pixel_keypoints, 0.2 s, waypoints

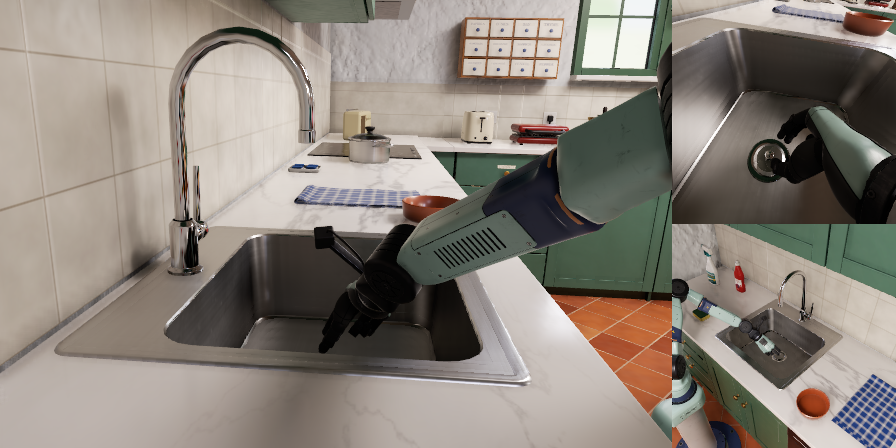R -9 178 797, -50 80 32, 22 -24 95, 32, tips 15 24 124, 23 70 125, 7 71 126, -10 40 66, -22 39 60. Camera 1187, 2 -97 -25

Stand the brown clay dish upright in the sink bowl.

R533580500487686483499651516t500482502i500519502m499515502r499503522l502499511
